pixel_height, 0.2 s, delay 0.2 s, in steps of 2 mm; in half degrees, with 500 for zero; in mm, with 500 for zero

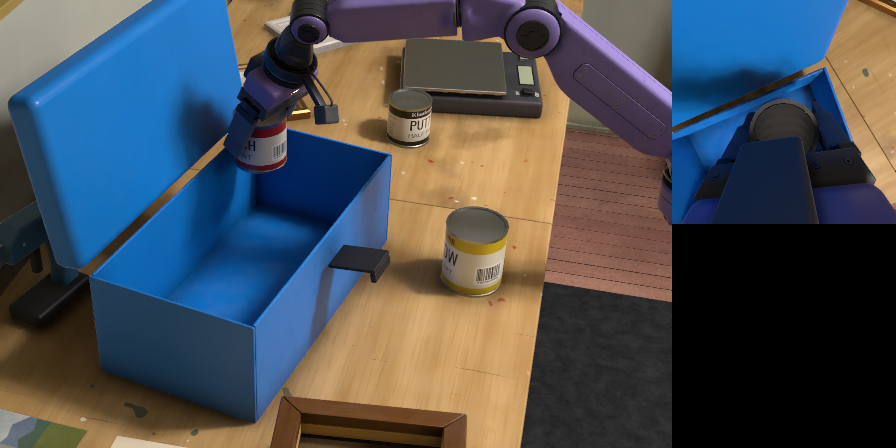R -92 779 1334, -34 90 26, 60 0 80, 76. Camera 1864, 1 57 82, 100 -2 0

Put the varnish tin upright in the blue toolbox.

R256157522500500500490
